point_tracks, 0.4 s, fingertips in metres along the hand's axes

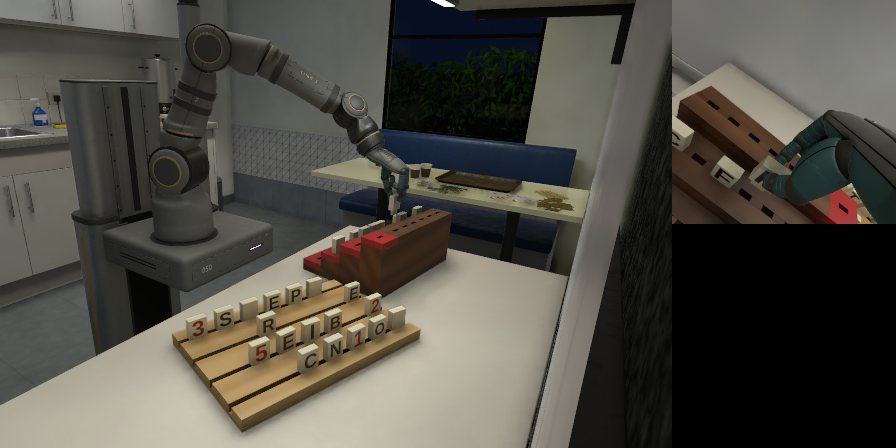R 135 -63 975, 8 89 44, 76 23 -61, 3, tips 13 28 104, 13 49 105, 6 38 53. Base. Camera 1274, 4 -95 -32
0: (393.3, 143.7, 0.922)
1: (390.3, 194.3, 0.982)
2: (398.7, 196.2, 0.968)
3 thumb: (0.013, 0.028, 0.104)
4 index: (0.013, 0.049, 0.105)
5 middle: (0.006, 0.038, 0.053)
base: (0.000, 0.000, 0.000)

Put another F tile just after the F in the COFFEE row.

0: (392.5, 152.7, 0.928)
1: (390.3, 202.6, 0.987)
2: (397.6, 204.4, 0.974)
3 thumb: (0.013, 0.035, 0.102)
4 index: (0.014, 0.043, 0.102)
